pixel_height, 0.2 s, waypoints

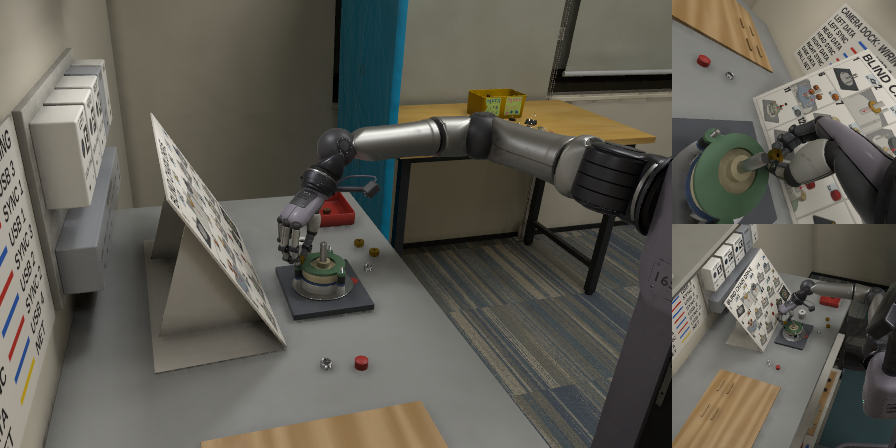R -47 471 843, -6 99 -9, -61 -11 -79, 11, tips 13 28 104, 20 52 105, 6 50 105, -8 34 51. Base. Camera 546, 2 43 90, 100 -4 0

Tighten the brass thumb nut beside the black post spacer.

R298256076500553501489t502517493i498490496m499489495r500500499 B500500500
